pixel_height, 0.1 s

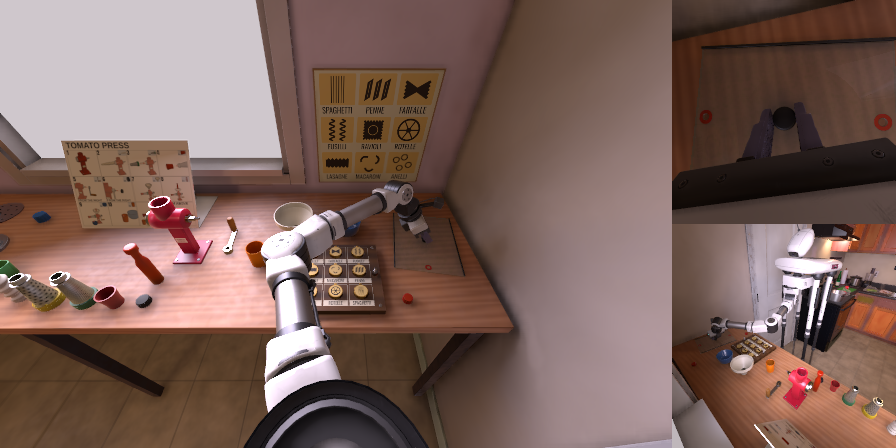R 304 580 564, 58 82 4, 7 0 -100, 26. Base. Head 0 43. Camera 608, 0 68 73, 100 0 0

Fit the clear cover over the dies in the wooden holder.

R426233036500500500486 E499499
